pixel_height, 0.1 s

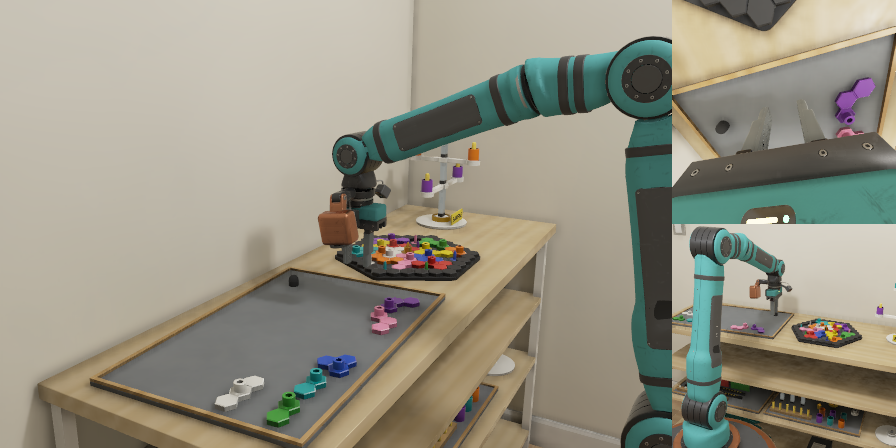R 46 432 1310, 0 100 0, 88 0 -48, 35. Camera 511, 0 26 97, 100 0 0

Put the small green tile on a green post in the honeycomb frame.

R350267079500488500500
